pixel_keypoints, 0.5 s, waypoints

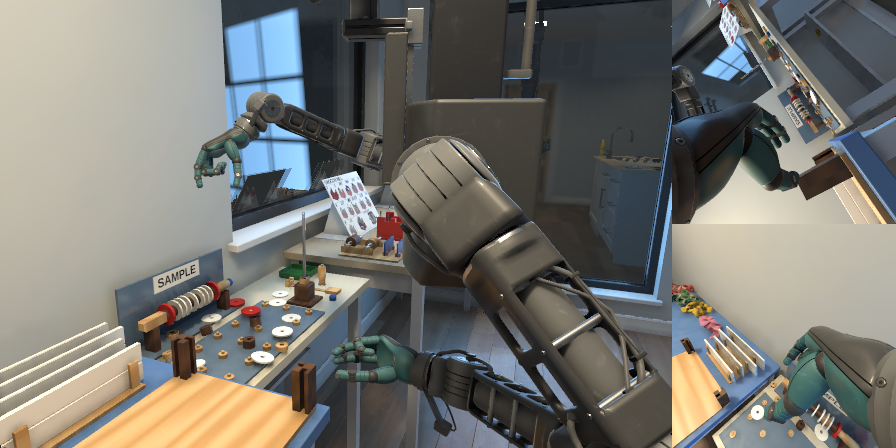R -273 -96 1035, 2 98 -21, -100 1 -5, 47, tips 15 3 125, 16 86 126, 6 44 74, -10 40 67. L 10 256 821, -100 4 -8, 8 22 -97, 45, tips 15 -17 124, 24 -77 126, 7 -77 125, -10 -40 66. Base. Camera 557, 0 -98 -22

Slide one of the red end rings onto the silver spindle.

R403433591409501587387500600t500506500i500496500m500500500r500500500 L569702500506722503503695497t500500500i500500500m500500500r500500500 B500500500
